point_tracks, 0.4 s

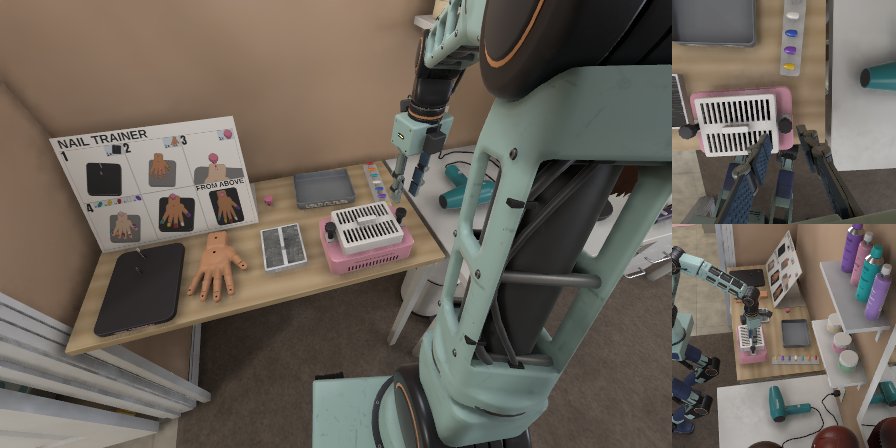R 165 -80 628, 0 67 74, 89 -34 31, 42. Base. Camera 600, 0 -66 -75
0: (416.3, 144.0, 0.539)
1: (394.1, 193.2, 0.618)
2: (415.1, 185.4, 0.638)
base: (0.000, 0.000, 0.000)

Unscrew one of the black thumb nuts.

0: (414.5, 151.9, 0.553)
1: (391.0, 195.5, 0.641)
2: (416.1, 194.2, 0.644)
